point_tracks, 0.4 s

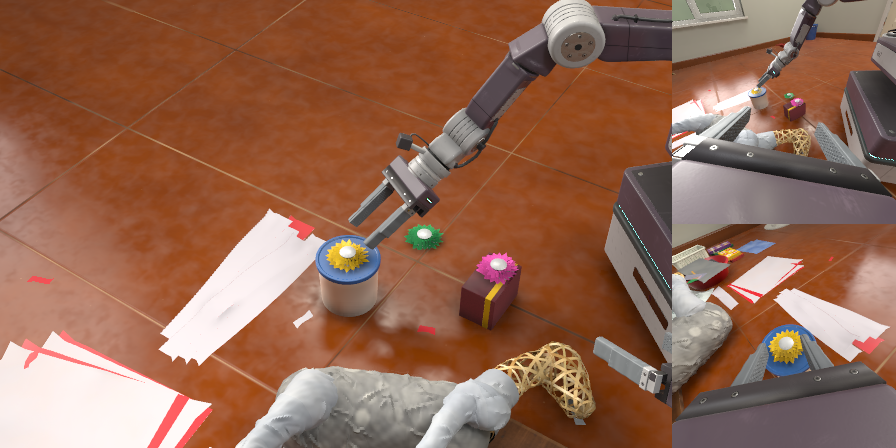R 53 12 1606, -70 68 20, -41 -62 67, 56. L 412 166 1172, -39 -28 88, 91 0 40, 110. Camera 1287, -4 -72 -69
0: (409.6, 184.8, 1.582)
1: (372.3, 242.3, 1.581)
2: (354.7, 216.9, 1.632)
10: (704.7, 384.4, 1.067)
11: (673.5, 342.3, 1.198)
12: (599.6, 347.7, 1.146)

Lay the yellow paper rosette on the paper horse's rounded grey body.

0: (404.5, 188.2, 1.581)
1: (366.8, 245.4, 1.580)
2: (349.5, 219.7, 1.631)
10: (704.6, 384.2, 1.067)
11: (673.4, 342.1, 1.199)
12: (599.6, 347.4, 1.146)
